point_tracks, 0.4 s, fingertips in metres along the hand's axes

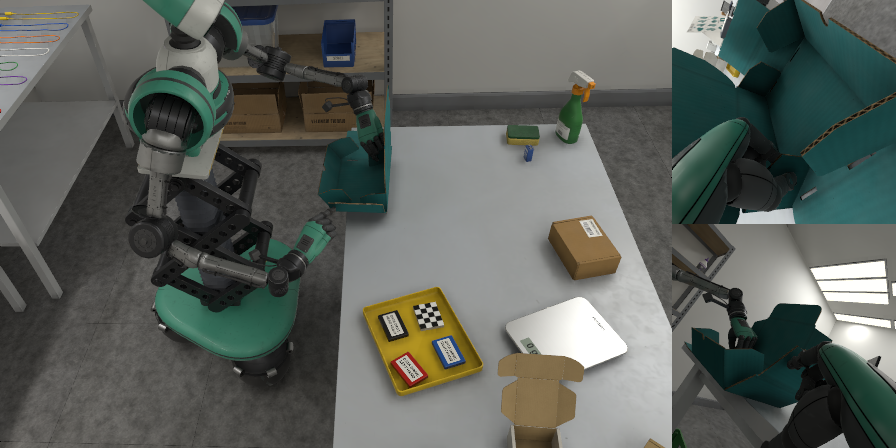R -27 14 1604, 47 -14 87, 31 -90 -31, 71, tips 15 -12 123, 15 104 124, 6 44 74, -10 41 66, -21 39 60. L 121 -207 1829, 42 66 62, 2 -69 73, 0, tips 18 -44 122, 16 -55 126, 6 -45 62, -10 -43 56, -22 -42 51. Base. Camera 1917, -6 -72 -70
0: (301.3, 235.3, 1.499)
1: (319.7, 243.6, 1.618)
2: (330.3, 212.8, 1.590)
3 thumb: (0.015, -0.012, 0.123)
4 index: (0.015, 0.104, 0.124)
5 middle: (0.006, 0.044, 0.074)
6 ring: (-0.010, 0.041, 0.066)
7 little: (-0.021, 0.039, 0.060)
10: (359.4, 124.4, 1.755)
11: (374.9, 152.7, 1.836)
12: (375.1, 156.7, 1.822)
13 thumb: (0.018, -0.044, 0.122)
14 index: (0.016, -0.055, 0.126)
15 middle: (0.006, -0.045, 0.062)
16 ring: (-0.010, -0.043, 0.056)
17 little: (-0.022, -0.042, 0.051)
base: (0.000, 0.000, 0.000)

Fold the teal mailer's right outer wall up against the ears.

0: (315.1, 213.7, 1.511)
1: (323.8, 219.8, 1.638)
2: (334.1, 188.2, 1.609)
3 thumb: (0.015, -0.012, 0.124)
4 index: (0.015, 0.109, 0.123)
6 ring: (-0.010, 0.041, 0.065)
10: (360.0, 130.2, 1.770)
11: (374.4, 158.0, 1.853)
12: (374.5, 162.1, 1.839)
13 thumb: (0.021, -0.078, 0.102)
14 index: (0.025, -0.016, 0.102)
